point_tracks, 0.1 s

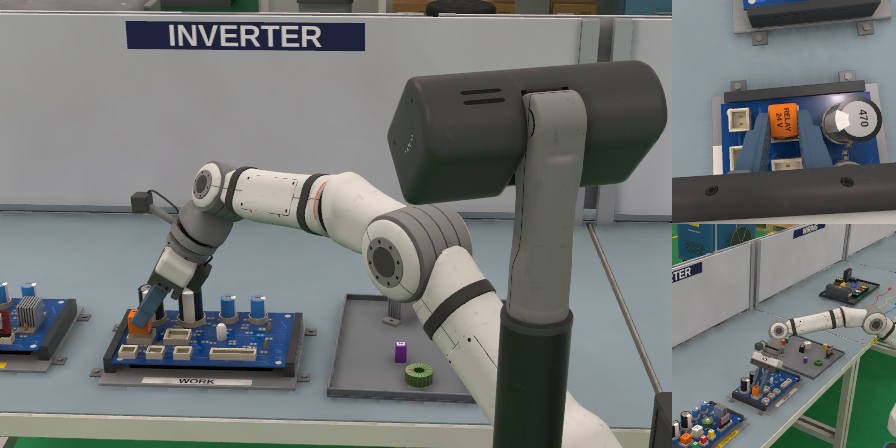R -272 127 1555, -55 76 35, 5 -38 92, 23. Camera 1578, 0 -92 -38
0: (185.2, 248.4, 1.514)
1: (139.4, 319.5, 1.536)
2: (145.9, 305.8, 1.575)

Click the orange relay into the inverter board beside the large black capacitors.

0: (185.8, 251.3, 1.515)
1: (141.9, 318.7, 1.547)
2: (144.9, 312.2, 1.566)
